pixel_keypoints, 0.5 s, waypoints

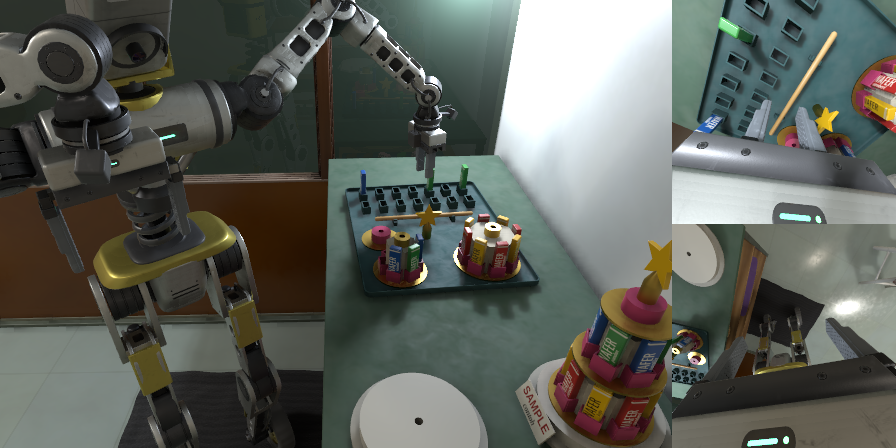R -237 19 536, 2 83 55, -82 33 -47, 110. L 235 -144 1226, 6 83 56, 35 50 -79, 35. Base. Camera 1525, -2 -84 -55

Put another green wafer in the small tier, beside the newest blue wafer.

R265380500350496500236554500 L598340583596406579592393578 B500500500
